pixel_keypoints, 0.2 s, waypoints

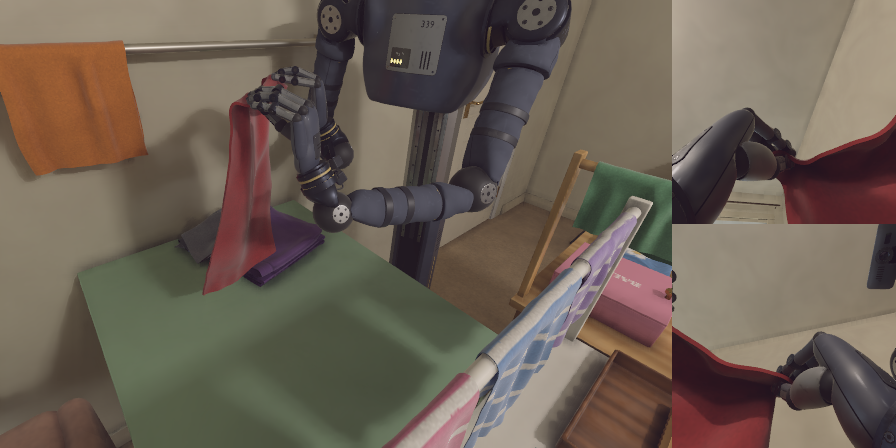R -121 -298 723, -90 -31 -31, 44 -74 -51, 0, tips 16 39 125, 22 51 126, 2 47 125, -12 47 122, -28 49 110. L -123 -203 568, -86 -50 -2, -44 74 51, 0, tips 14 -42 125, 22 -53 126, 1 -50 127, -12 -47 122, -28 -49 109. Base. Camera 1441, 3 -85 -53

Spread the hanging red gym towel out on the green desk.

R495319503441289503444275503t505539478i497476488m502491494r500500500l500500500 L490364504425318504429301504t507460478i497523489m504514492r500499500l500500500 B504500500
